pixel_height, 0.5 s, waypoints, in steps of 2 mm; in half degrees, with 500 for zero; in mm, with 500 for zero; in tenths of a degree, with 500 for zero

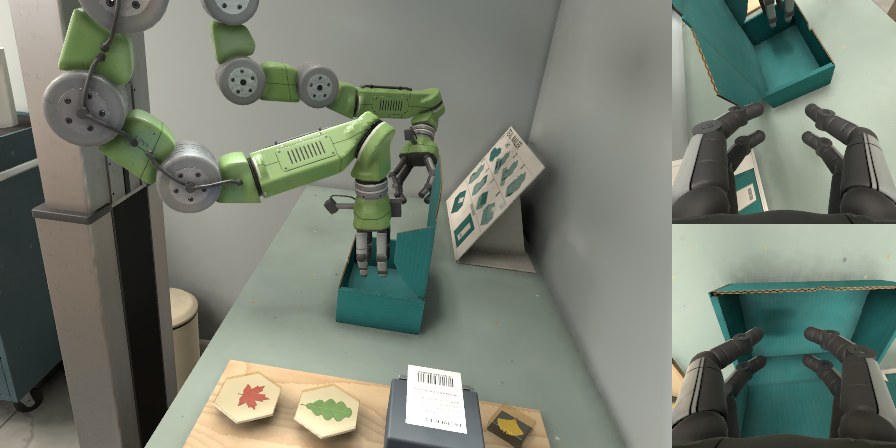R 109 458 851, 15 99 7, 16 -9 98, 45, tips 19 -30 146, 18 31 146, -18 30 147, -18 -30 146. L 213 407 1105, -14 74 -65, -83 27 49, 45, tips 19 31 147, 18 -31 147, -18 -31 147, -18 30 146. Base. Camera 1381, 3 41 91, 100 -7 0

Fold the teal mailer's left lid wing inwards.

R374261462500500500501t500500500i500500500m500501500r500500500 L429191491476452523501i500500500m500500500r500500500 B500500500
